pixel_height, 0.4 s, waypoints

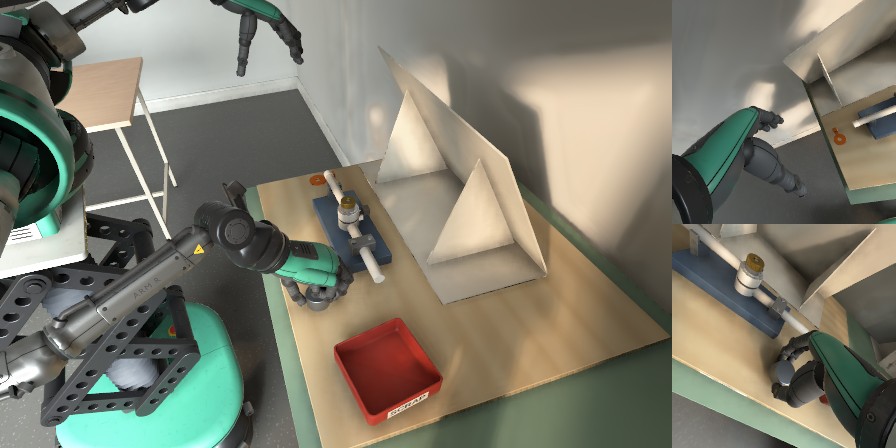R -55 504 390, -1 100 0, 95 1 30, 35, tips 13 23 124, 24 71 125, 6 73 125, -10 43 56, -22 41 51. L -139 273 766, 0 100 0, -89 0 -46, 96, tips 15 12 123, 21 -106 124, 4 -106 125, -13 -107 122, -28 -104 102. Camera 533, -3 67 74, 100 5 0

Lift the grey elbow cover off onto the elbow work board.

R315275066500507500512t501493500i500506500m500505500r500498503l500498504 L269062261
